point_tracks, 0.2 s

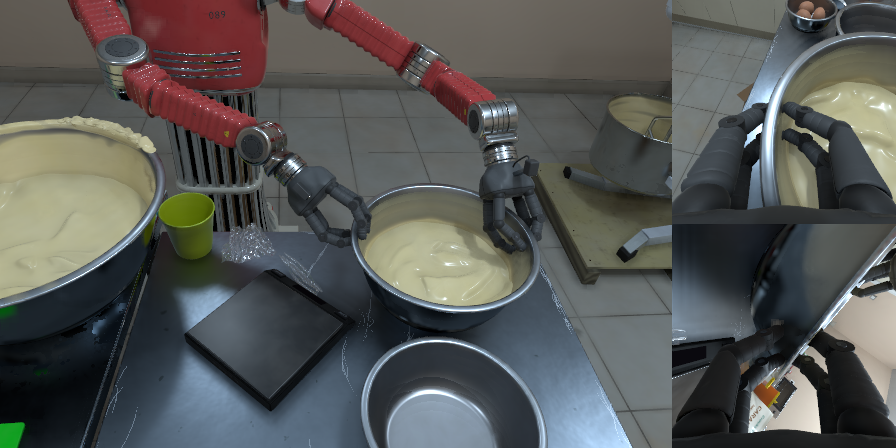R 38 19 883, 72 69 -3, 66 -70 -28, 4, tips 19 -7 146, 18 13 146, -18 10 148, -18 -7 144. L 326 38 889, 16 98 -12, -96 12 -24, 0, tips 18 6 145, 18 -7 146, -18 -6 145, -18 7 146. Camera 713, 5 -75 -66
0: (307.6, 186.8, 0.886)
1: (351.6, 238.2, 0.886)
2: (360.7, 228.8, 0.879)
3: (0.019, -0.007, 0.146)
4: (0.018, 0.013, 0.146)
5: (-0.018, 0.010, 0.148)
6: (-0.018, -0.007, 0.144)
10: (503.9, 179.1, 0.904)
11: (512.4, 244.8, 0.886)
12: (522.1, 243.4, 0.891)
13: (0.018, 0.006, 0.145)
14: (0.018, -0.007, 0.146)
15: (-0.018, -0.006, 0.145)
16: (-0.018, 0.007, 0.146)

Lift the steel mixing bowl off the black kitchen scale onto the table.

0: (304.7, 189.3, 0.892)
1: (352.4, 236.5, 0.891)
2: (359.4, 228.2, 0.885)
3: (0.019, -0.008, 0.146)
4: (0.018, 0.012, 0.147)
5: (-0.018, 0.009, 0.148)
6: (-0.018, -0.006, 0.144)
10: (503.5, 179.7, 0.904)
11: (512.1, 245.4, 0.887)
12: (521.9, 243.9, 0.892)
13: (0.018, -0.016, 0.132)
14: (0.017, 0.028, 0.121)
15: (-0.019, 0.027, 0.122)
16: (-0.019, -0.026, 0.124)
